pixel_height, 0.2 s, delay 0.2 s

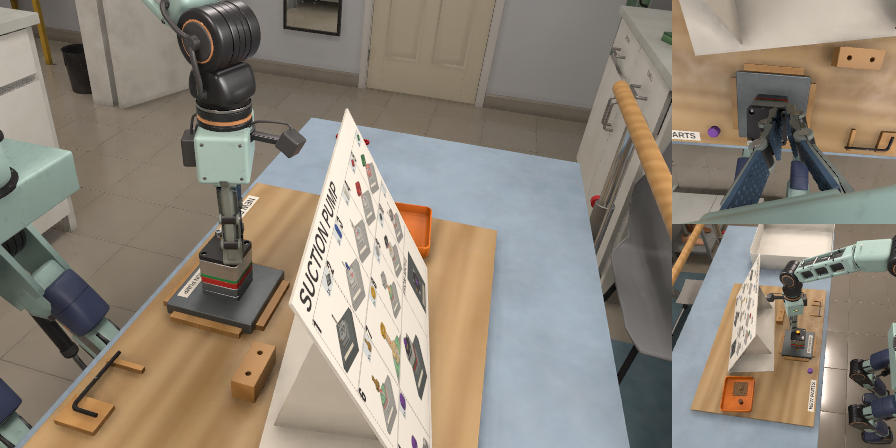R -112 442 614, 1 100 1, 6 1 -100, 8. Base. Camera 569, 3 54 84, 100 -6 0

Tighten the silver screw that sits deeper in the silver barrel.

R231247126499420500515
